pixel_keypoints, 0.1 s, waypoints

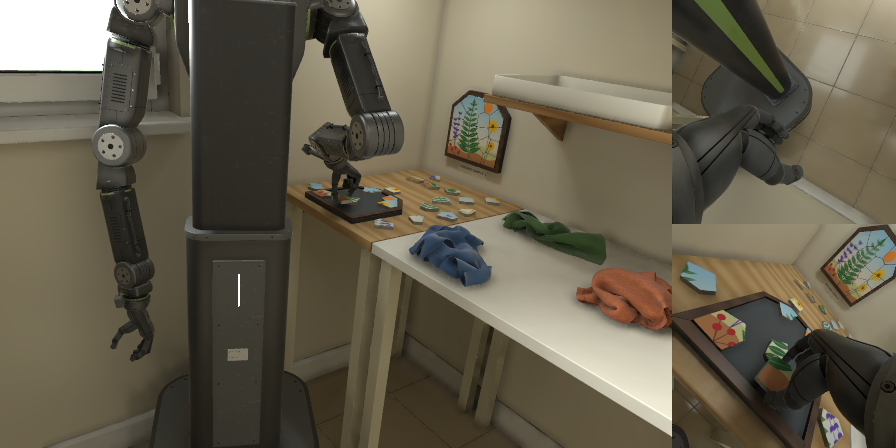R 19 -79 1545, -8 93 36, 70 -21 68, 29, tips 12 11 104, 12 68 105, 5 38 53, -9 36 47, -18 35 43. L -509 305 1313, -64 76 10, -75 -58 -32, 40, tips 13 -13 104, 18 -66 105, 3 -66 106, -10 -66 102, -23 -68 92. Base. Camera 1335, 8 -93 -37

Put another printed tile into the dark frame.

R508400502501463504510460498t500510499i502490499m500500500r500500500l501499500 L319632501281679502299696500t500500500r500500500l500501500 B501499500
